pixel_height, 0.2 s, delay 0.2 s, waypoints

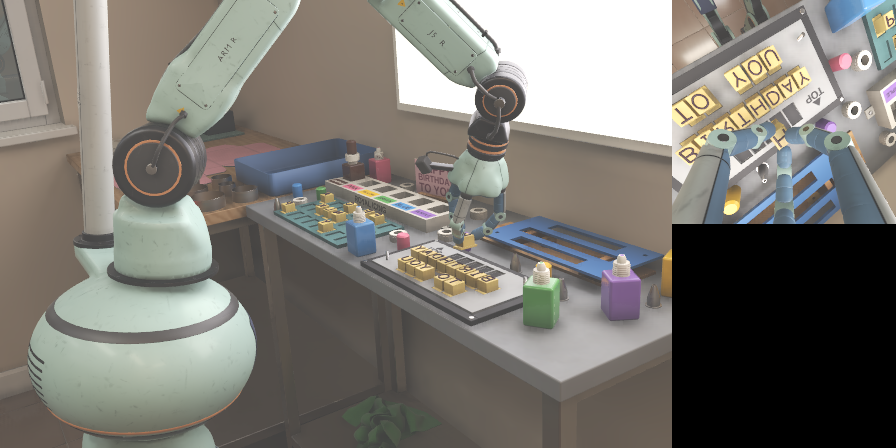R 178 400 1119, -20 94 28, 54 -13 83, 18, tips 0 -20 146, 9 5 142, -18 11 146. Base. Camera 471, -3 31 95, 100 9 0

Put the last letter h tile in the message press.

R483237068499500500484t500508497i500500499m507491495 B500500500
